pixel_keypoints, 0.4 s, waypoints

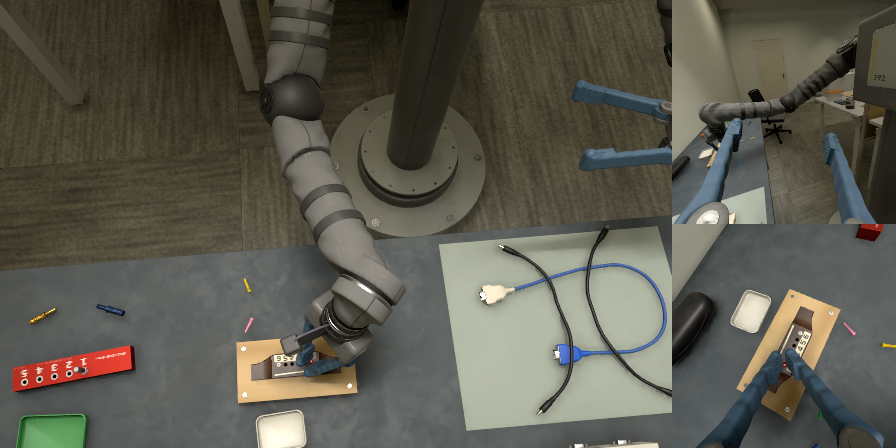R -44 230 933, -35 57 74, -64 -72 26, 5. L 351 -140 791, -98 -12 13, 17 -80 58, 124. Camera 1001, -1 -32 -95

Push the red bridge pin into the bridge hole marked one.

R498659500481719497465691502 L837362500
